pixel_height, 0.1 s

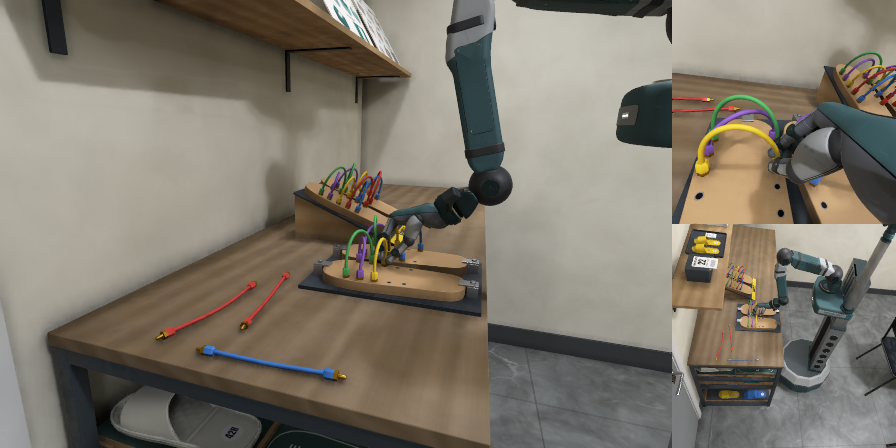R 106 260 762, -48 85 -23, -62 -14 77, 1, tips 16 39 124, 25 53 126, 8 57 126. Base. Camera 307, 0 25 97, 100 -1 0

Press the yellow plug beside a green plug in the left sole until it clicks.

R386260038500500498499t502528487i495486494m497485493 B500500501
